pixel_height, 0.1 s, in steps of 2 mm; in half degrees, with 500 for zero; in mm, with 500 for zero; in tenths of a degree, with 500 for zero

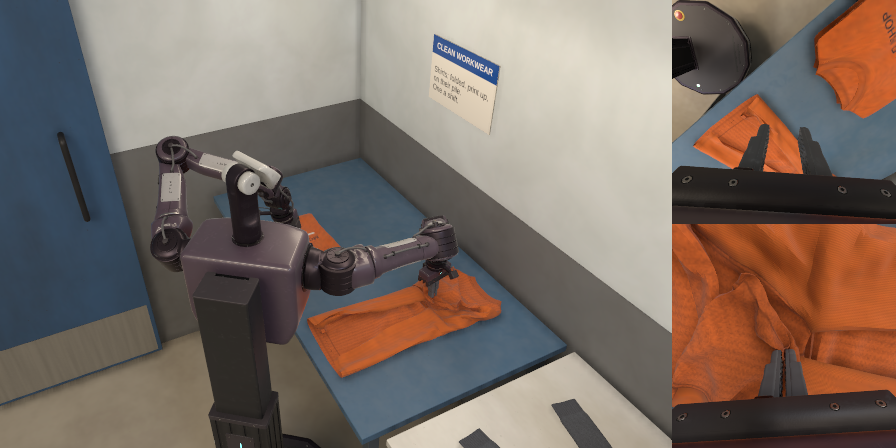R 318 1387 1510, 0 100 0, -79 0 -61, 3. L -155 1155 1478, 16 98 8, 28 -13 95, 33. Base. Camera 2237, -1 58 81, 100 1 0

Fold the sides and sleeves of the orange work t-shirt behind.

R431292428500505501497 L291246541 B500500500
